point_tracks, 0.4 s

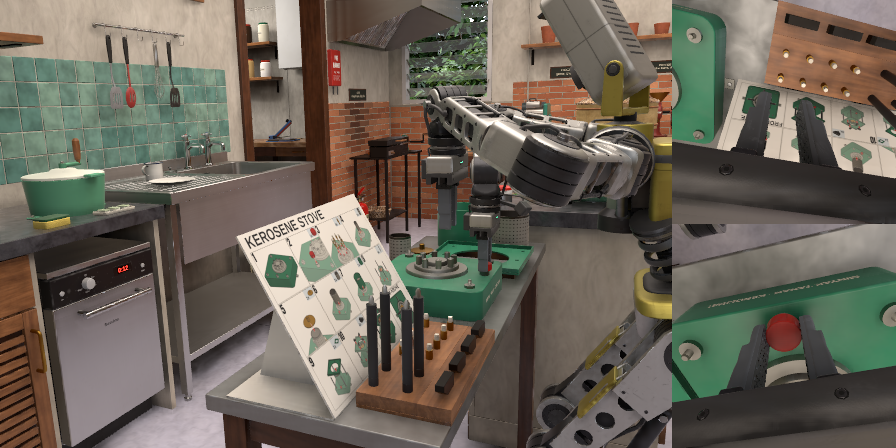R 331 89 1288, 4 98 20, -41 20 -89, 29. L 204 -6 1052, 4 98 20, -44 20 -87, 24. Base. Camera 1207, -4 -98 -20
0: (484.4, 209.9, 1.265)
1: (485.6, 260.1, 1.310)
2: (481.7, 265.8, 1.266)
10: (446.8, 153.6, 1.028)
11: (443.4, 222.1, 1.033)
12: (450.1, 217.4, 1.072)
base: (0.000, 0.000, 0.000)

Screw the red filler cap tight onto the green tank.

0: (483.7, 211.3, 1.265)
1: (491.0, 263.3, 1.294)
2: (475.2, 265.2, 1.284)
10: (446.8, 153.7, 1.028)
11: (443.5, 222.2, 1.033)
12: (450.2, 217.5, 1.072)
